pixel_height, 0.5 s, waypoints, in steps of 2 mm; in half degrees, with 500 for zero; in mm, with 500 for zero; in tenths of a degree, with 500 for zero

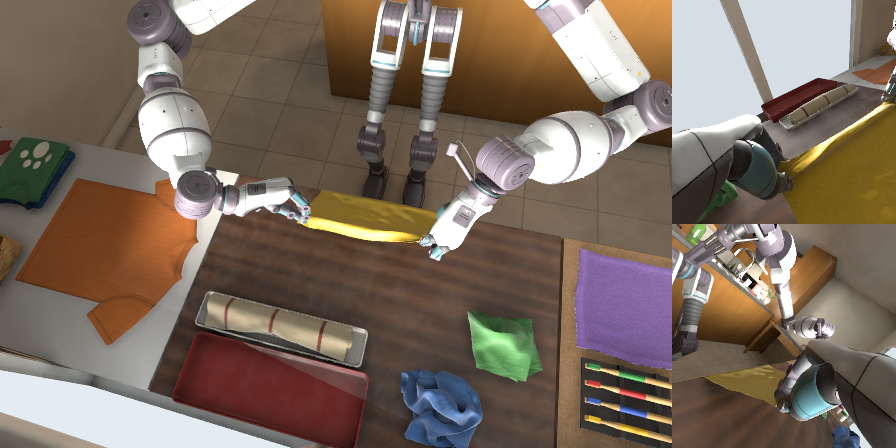R -148 902 482, 46 88 -9, 87 -43 23, 0, tips 20 53 153, 31 66 156, 6 61 155. L 157 905 400, -25 96 9, 46 3 89, 0, tips 21 -48 154, 31 -62 155, 5 -58 153. Base. Camera 1812, -6 89 45, 100 7 0

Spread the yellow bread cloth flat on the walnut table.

R295232439500500500500t505529487i498478490m501489494 L424261437509482496500t505467486i498521491m501507496
